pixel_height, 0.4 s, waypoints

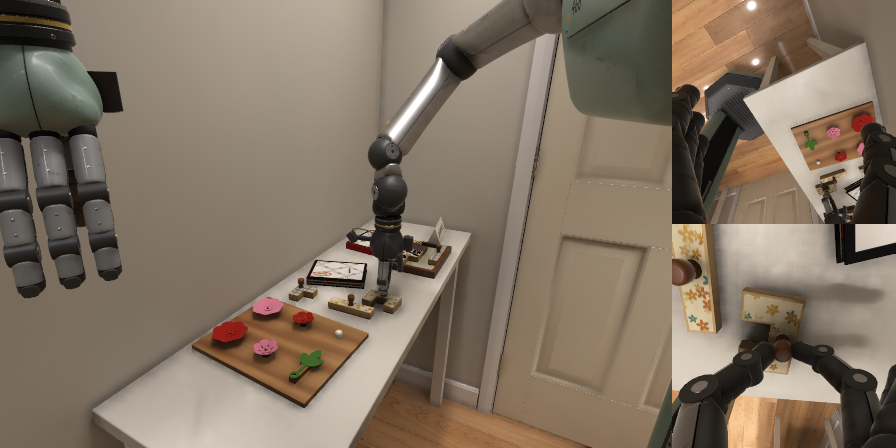R 117 419 776, 1 100 1, 29 -1 96, 10, tips 0 -16 144, 23 97 133, 0 12 146, -23 95 136. L -225 111 298, 1 100 1, -52 0 85, 126, tips 0 76 145, 23 -74 147, 0 -74 147, -23 -74 147. Base. Camera 462, 0 32 95, 100 0 0

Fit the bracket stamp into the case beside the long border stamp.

R384276067499502500490t500509496i500490507m500487495r500495504 L075233352 B500500500
